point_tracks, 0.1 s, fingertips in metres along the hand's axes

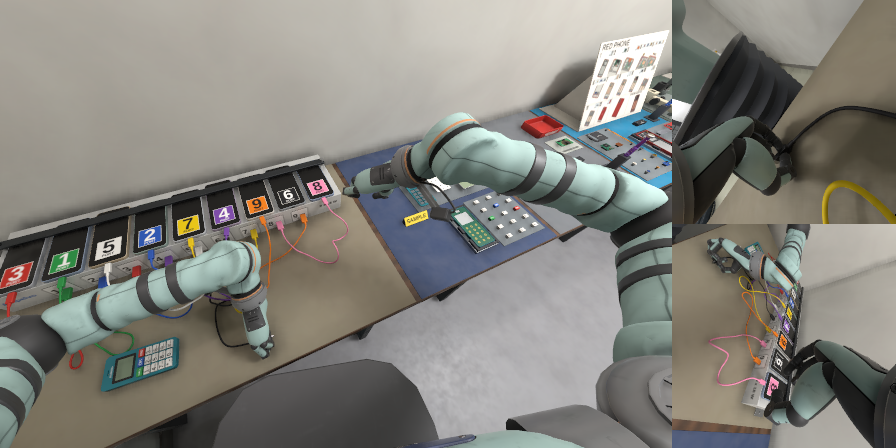R 60 -57 489, -1 18 98, -100 -3 -1, 13, tips 14 21 91, 14 58 92, 5 36 62. L -149 245 523, 8 55 83, -33 -77 55, 0, tips 15 -36 89, 15 -53 90, 5 -37 58. Base. Head -9 46. Camera 1330, 2 -58 -82
0: (375.0, 172.3, 0.371)
1: (372.8, 195.5, 0.489)
2: (356.5, 195.0, 0.489)
3 thumb: (0.014, 0.021, 0.091)
4 index: (0.014, 0.058, 0.092)
5 middle: (0.005, 0.036, 0.062)
10: (245.0, 324.3, 0.423)
11: (265.7, 330.8, 0.528)
12: (267.3, 340.2, 0.517)
13 thumb: (0.015, -0.036, 0.089)
14 index: (0.015, -0.053, 0.090)
15 middle: (0.005, -0.037, 0.058)
base: (0.000, 0.000, 0.000)
head: (-0.149, 0.798)

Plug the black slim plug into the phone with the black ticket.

0: (374.8, 172.2, 0.371)
1: (372.6, 195.5, 0.489)
2: (356.4, 195.0, 0.489)
10: (244.5, 323.1, 0.423)
11: (265.3, 329.6, 0.528)
12: (266.9, 339.0, 0.517)
13 thumb: (0.016, -0.041, 0.086)
14 index: (0.016, -0.048, 0.089)
15 middle: (0.005, -0.037, 0.056)
